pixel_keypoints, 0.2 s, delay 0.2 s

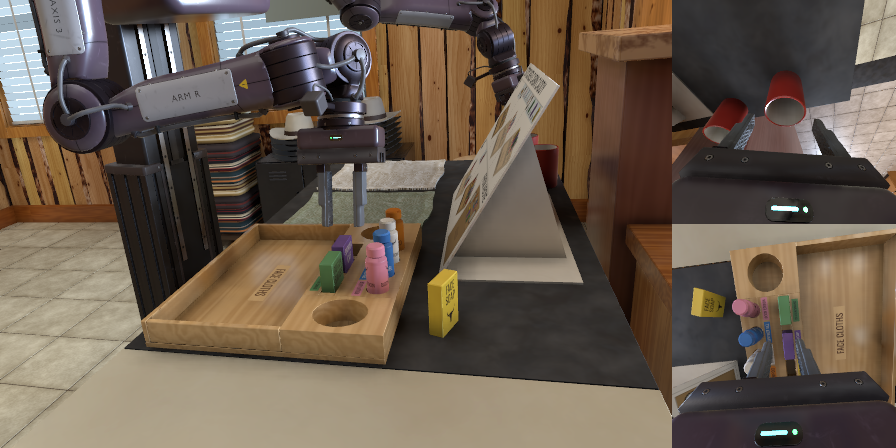R 10 -9 725, 2 100 10, -95 -1 30, 34. L 447 -234 1259, 37 92 11, 58 -32 75, 84. Base. Camera 341, -9 -94 -33

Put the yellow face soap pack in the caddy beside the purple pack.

R540351406565496420522493434 L669279500 B500500500
